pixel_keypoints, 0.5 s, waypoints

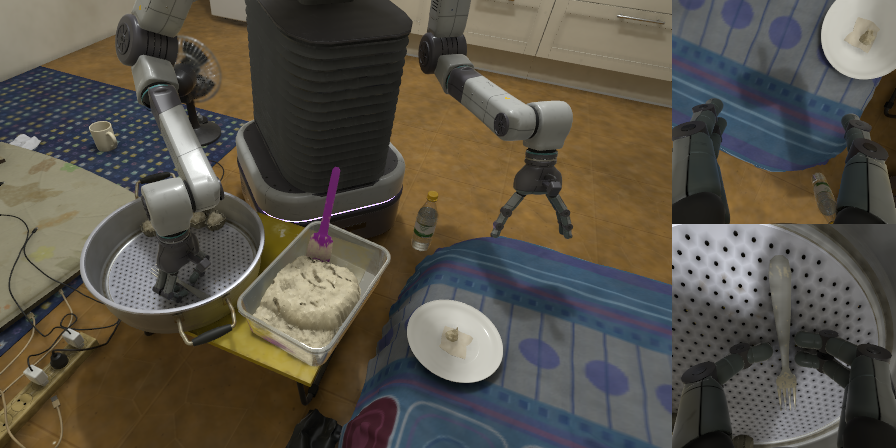R -319 138 916, -7 75 65, -49 55 -68, 21, tips 0 -20 129, 12 18 130, -12 18 130. L 424 15 929, 4 93 36, -100 2 6, 126, tips 0 75 146, 12 -74 147, -12 -74 147. Camera 994, 5 -73 -68

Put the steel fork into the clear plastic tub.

R342536501357587498346602503t500500500i500501500m500501500 L700429501658509501727508500t500500500i500500500m500500500
